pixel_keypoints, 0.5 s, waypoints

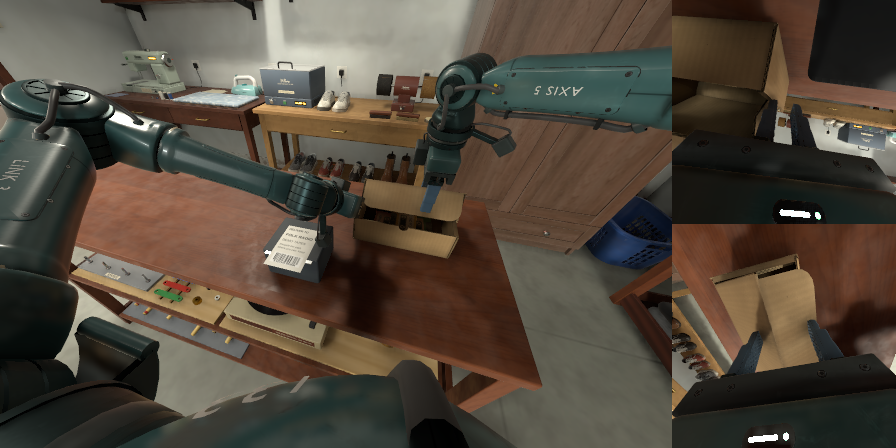R 192 -62 473, 5 66 75, -28 73 -62, 64. L 39 -55 563, 43 -3 90, -85 -35 39, 20. Base. Head 17 41. Camera 414, 0 -75 -66

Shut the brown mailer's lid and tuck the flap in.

R599455481588455491584493593 L493466514507467514523475509 B500500500
